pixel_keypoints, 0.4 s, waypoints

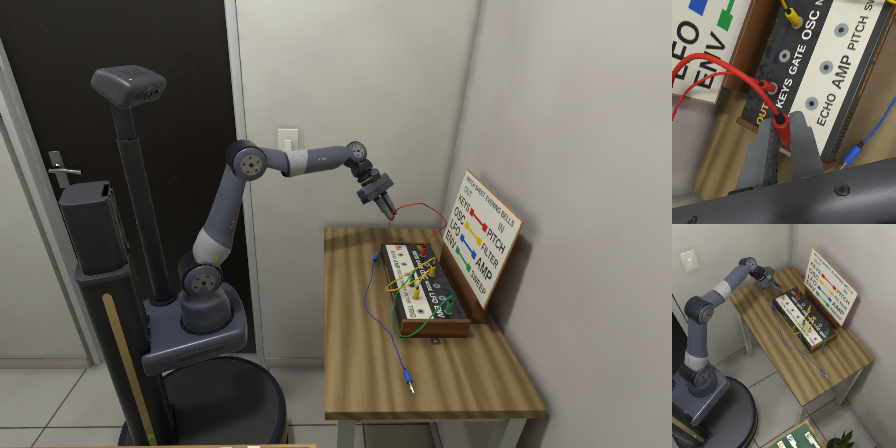R 178 -34 1183, 55 83 10, -73 54 -43, 13. Base. Camera 696, 3 -89 -46

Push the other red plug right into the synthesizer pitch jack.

R538446465568483452565487450
